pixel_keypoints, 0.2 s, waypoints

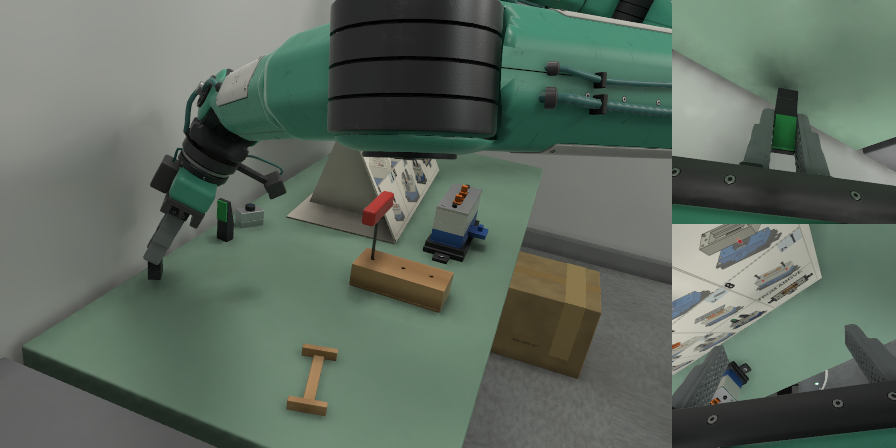R 216 -300 1185, -11 91 41, 67 -23 71, 110. L -226 30 756, -54 79 30, 12 42 -90, 19. Camera 1217, 12 -91 -41

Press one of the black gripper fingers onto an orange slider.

R620178500589276500624270500 L432337524387463523385454499
